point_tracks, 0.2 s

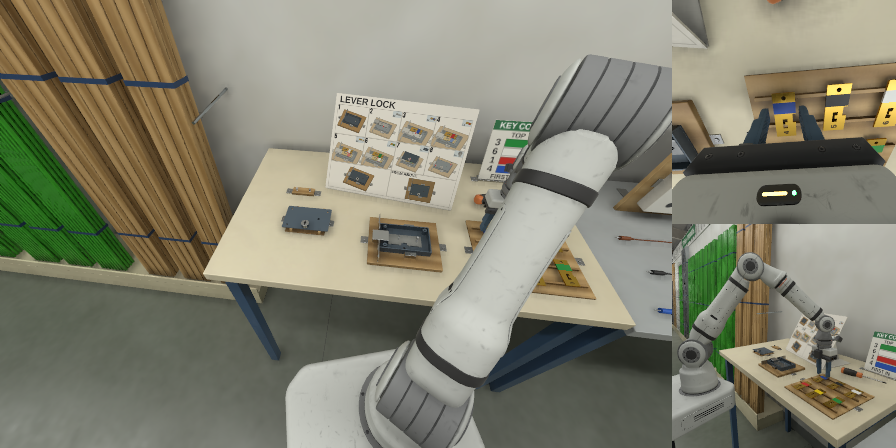R 448 9 775, 0 66 75, 99 9 -8, 42. Base. Camera 1506, 0 -66 -75
0: (512.5, 195.0, 0.686)
1: (480.9, 225.2, 0.778)
2: (503.4, 227.1, 0.773)
base: (0.000, 0.000, 0.000)

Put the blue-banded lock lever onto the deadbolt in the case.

0: (510.3, 198.0, 0.694)
1: (479.2, 227.4, 0.787)
2: (501.5, 229.5, 0.782)
